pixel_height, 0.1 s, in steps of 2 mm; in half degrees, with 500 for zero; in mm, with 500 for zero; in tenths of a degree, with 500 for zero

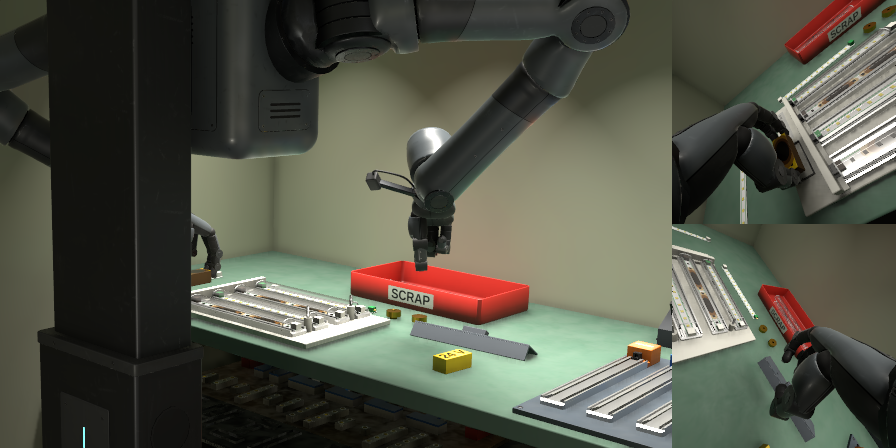R 150 335 1590, -1 100 0, 19 0 98, 19, tips 17 22 107, 26 71 109, 6 44 74, -13 40 67. L -258 406 1846, 1 100 -1, -66 0 -75, 54, tips 16 -12 124, 27 -83 125, 6 -83 125, -13 -41 58. Base. Camera 1331, 0 16 99, 100 -2 0

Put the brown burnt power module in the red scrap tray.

R422268498t500500500i500500500m500500499r500500500 L194264470500500501486t502489499i499506500m500507499r500499498 B500500500
